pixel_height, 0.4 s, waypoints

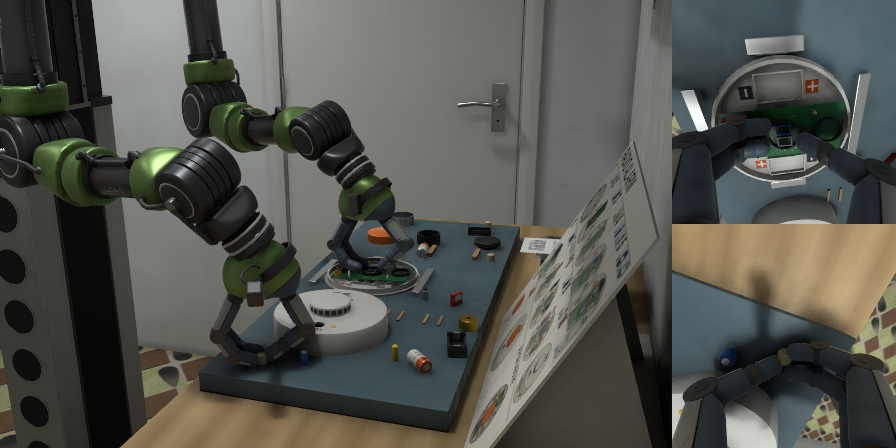R -100 404 791, -5 100 -4, -99 -5 -9, 2, tips 0 -10 129, 12 11 130, -12 6 129. L 47 392 1063, 7 100 -3, 87 -7 -50, 24, tips 0 20 128, 12 -21 131, -12 -20 130. Base. Camera 431, -1 28 96, 100 3 0

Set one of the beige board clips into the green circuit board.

R261361027500500500499t500502499i500495497m500501500 L371271037500499500507t500503500i500497501m500496501 B500500500
